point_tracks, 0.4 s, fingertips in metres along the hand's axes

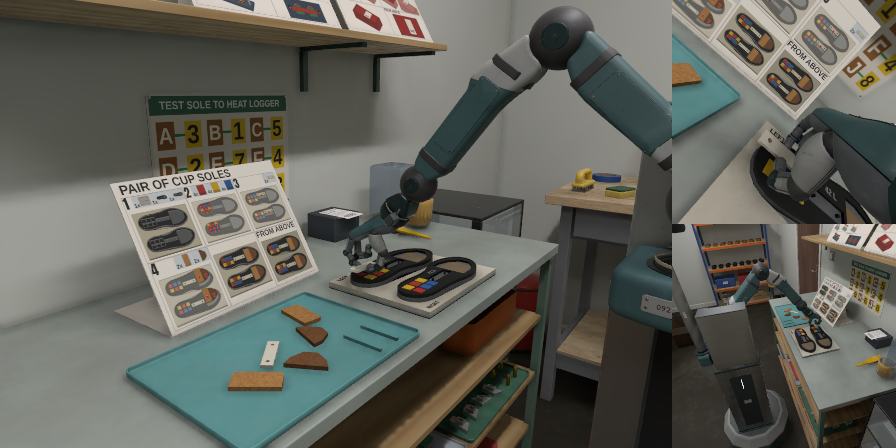R 63 105 1109, -3 98 22, -79 -15 59, 7, tips 18 31 106, 18 62 107, 6 45 65. Base. Camera 422, 0 -97 -25
0: (365.4, 217.5, 1.083)
1: (368.4, 271.4, 1.101)
2: (358.3, 268.9, 1.117)
3 thumb: (0.018, 0.031, 0.106)
4 index: (0.018, 0.062, 0.107)
5 middle: (0.006, 0.045, 0.065)
base: (0.000, 0.000, 0.000)

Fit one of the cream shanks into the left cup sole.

0: (365.1, 217.7, 1.082)
1: (367.5, 271.4, 1.101)
2: (358.7, 269.2, 1.115)
3 thumb: (0.017, 0.033, 0.105)
4 index: (0.018, 0.058, 0.106)
base: (-0.031, 0.000, -0.004)
